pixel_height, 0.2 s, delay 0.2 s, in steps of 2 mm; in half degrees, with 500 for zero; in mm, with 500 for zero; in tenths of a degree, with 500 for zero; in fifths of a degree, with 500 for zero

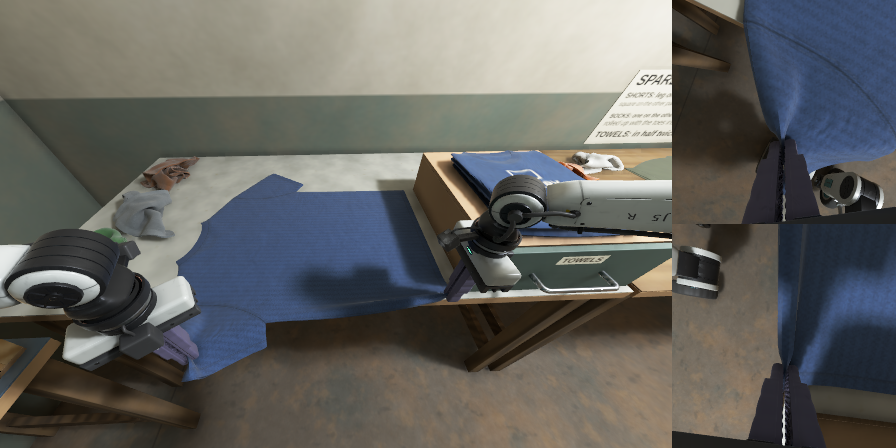R 258 454 257, 0 100 1, -4 -1 100, 4. L -266 443 135, -1 100 1, 81 0 58, 4. Base. Head 0 43. Camera 1290, 0 68 73, 100 0 0

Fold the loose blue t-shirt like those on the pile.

R452294418500500500496 L186354424500500500497 B500500500 E499500
